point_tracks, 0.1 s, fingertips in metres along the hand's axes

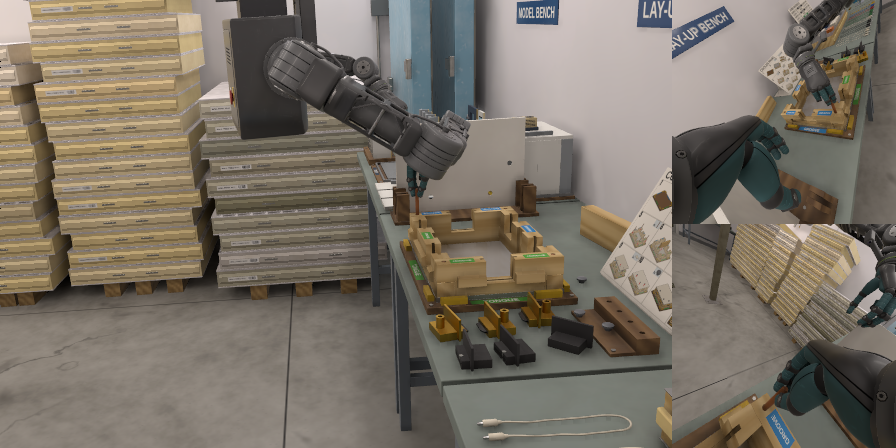R 229 -89 1867, -2 95 31, -54 -28 80, 0, tips 14 39 124, 24 55 126, 6 53 125, -10 42 58. L 178 -281 2084, 6 95 30, -79 -14 60, 53, tips 15 -13 124, 23 -80 125, 6 -81 126, -10 -40 66. Base. Camera 657, -6 -95 -30
0: (419.4, 148.7, 1.829)
1: (419.1, 191.8, 1.859)
2: (414.5, 190.1, 1.875)
3 thumb: (0.014, 0.039, 0.124)
4 index: (0.024, 0.055, 0.126)
5 middle: (0.006, 0.053, 0.125)
6 ring: (-0.010, 0.042, 0.058)
10: (390.8, 94.1, 2.048)
11: (382.3, 132.3, 2.106)
12: (401.9, 133.7, 2.062)
13 thumb: (0.015, -0.013, 0.124)
14 index: (0.023, -0.080, 0.125)
15 middle: (0.006, -0.081, 0.126)
16 ring: (-0.010, -0.040, 0.066)
base: (0.000, 0.000, 0.000)

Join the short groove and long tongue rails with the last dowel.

0: (419.1, 154.7, 1.834)
1: (418.8, 197.6, 1.864)
2: (414.2, 195.8, 1.880)
3 thumb: (0.016, 0.045, 0.123)
4 index: (0.022, 0.048, 0.124)
5 middle: (0.006, 0.052, 0.124)
6 ring: (-0.010, 0.043, 0.058)
10: (390.8, 94.1, 2.048)
11: (382.3, 132.3, 2.106)
12: (401.8, 133.7, 2.062)
13 thumb: (0.015, -0.012, 0.124)
15 middle: (0.006, -0.080, 0.126)
